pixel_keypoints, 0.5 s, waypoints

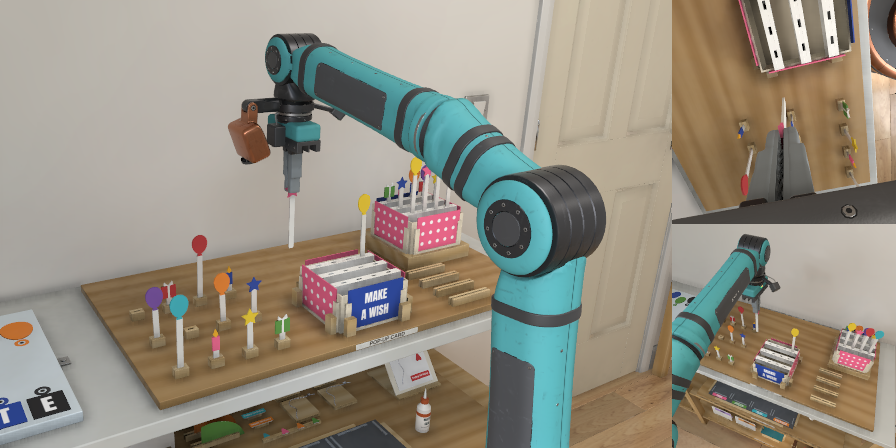R -79 -70 1281, -4 94 34, 54 31 -78, 2. Base. Camera 654, 4 -94 -35

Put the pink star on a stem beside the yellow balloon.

R516367561510456558515460562 B500500500
